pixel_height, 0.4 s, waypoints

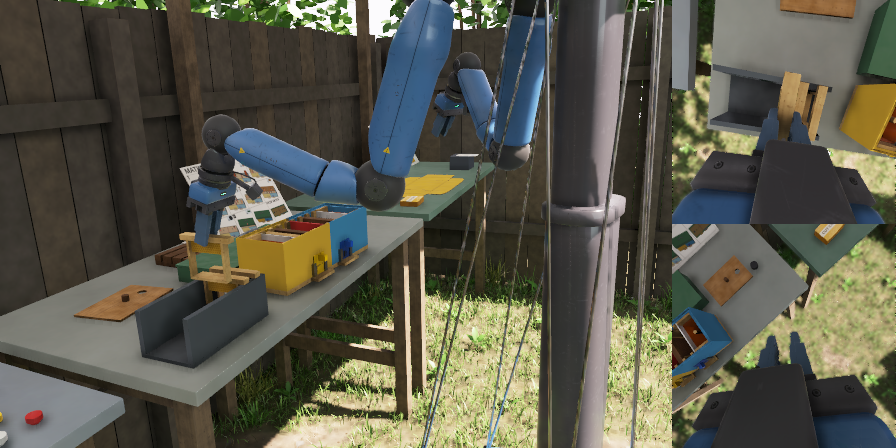R 314 162 1708, -27 85 46, 86 0 51, 19. L -289 294 1090, -28 95 14, 44 0 90, 19. Base. Camera 505, -1 25 97, 100 6 0

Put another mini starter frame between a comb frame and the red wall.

R439130343 L222204264500501500481 B500500500
